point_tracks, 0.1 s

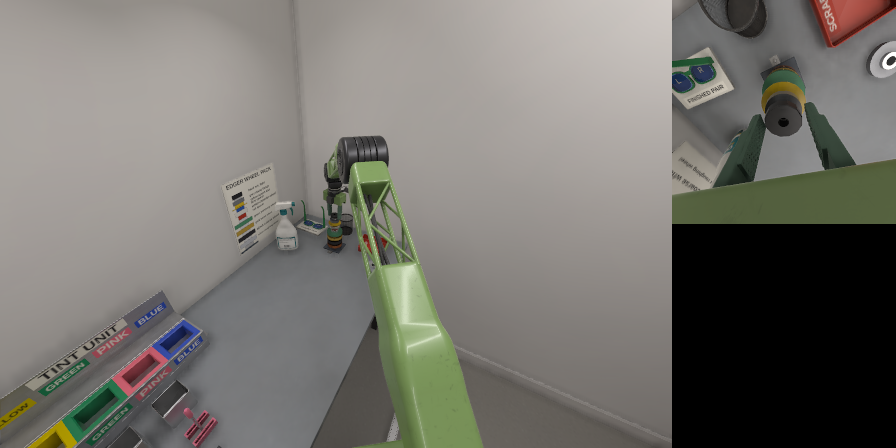R -7 -39 1238, 0 84 55, 78 34 -52, 52. Head -7 33. Camera 851, 0 -83 -55
0: (333.5, 194.6, 1.172)
1: (328.3, 213.2, 1.257)
2: (339.1, 217.7, 1.220)
head: (-0.123, 0.584)

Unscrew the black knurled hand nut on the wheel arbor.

0: (333.5, 194.8, 1.173)
1: (330.1, 212.6, 1.265)
2: (337.3, 218.8, 1.214)
